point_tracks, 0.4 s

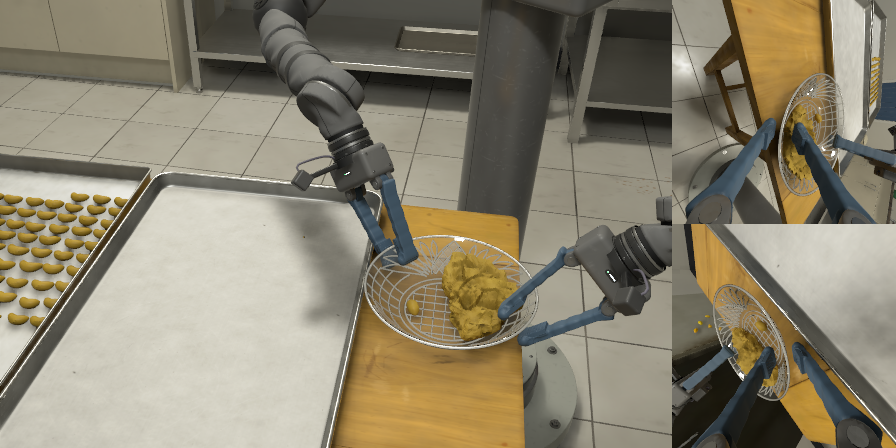R 91 46 1083, 40 92 3, -48 18 86, 27. L 241 128 969, -70 53 49, -61 -79 -1, 27. Camera 708, 0 -81 -58
0: (364.8, 179.3, 1.080)
1: (406.1, 252.0, 1.063)
2: (388.7, 256.5, 1.103)
10: (597.6, 275.7, 0.910)
11: (507.4, 306.5, 0.968)
12: (528.9, 334.6, 0.969)

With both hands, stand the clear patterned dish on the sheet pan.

0: (364.8, 179.3, 1.080)
1: (401.0, 253.3, 1.075)
2: (393.5, 255.2, 1.092)
10: (597.6, 275.6, 0.910)
11: (513.5, 314.5, 0.969)
12: (522.8, 326.5, 0.969)
